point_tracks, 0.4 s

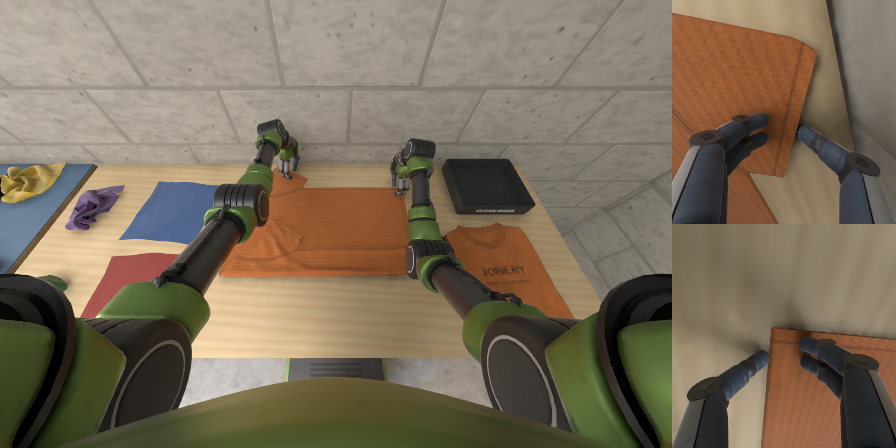R 249 -149 921, 2 59 80, 21 78 -58, 33, tips 0 -25 145, 12 24 146, -12 25 147. L -192 -225 968, -4 59 81, 42 -72 55, 32, tips 0 24 145, 12 -25 146, -12 -25 146. Base. Head 0 58. Camera 721, 0 -53 -85
0: (402.0, 163.2, 0.824)
1: (393.2, 182.5, 0.936)
2: (397.9, 191.3, 0.905)
3: (0.000, -0.025, 0.145)
4: (0.012, 0.024, 0.146)
5: (-0.012, 0.025, 0.147)
10: (286.8, 147.1, 0.871)
11: (293.6, 167.5, 0.982)
12: (287.2, 174.6, 0.954)
13: (0.000, 0.024, 0.145)
14: (0.012, -0.025, 0.146)
15: (-0.012, -0.025, 0.146)
base: (0.000, 0.000, 0.000)
head: (0.000, 1.011)

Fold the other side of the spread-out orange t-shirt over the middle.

0: (401.8, 164.1, 0.827)
1: (393.7, 184.7, 0.934)
2: (397.1, 190.9, 0.912)
3: (0.000, -0.014, 0.142)
4: (0.012, 0.015, 0.144)
5: (-0.012, 0.017, 0.145)
10: (286.8, 148.1, 0.875)
11: (292.7, 169.5, 0.982)
12: (288.1, 174.6, 0.961)
13: (0.000, 0.014, 0.142)
14: (0.012, -0.016, 0.144)
15: (-0.012, -0.016, 0.144)
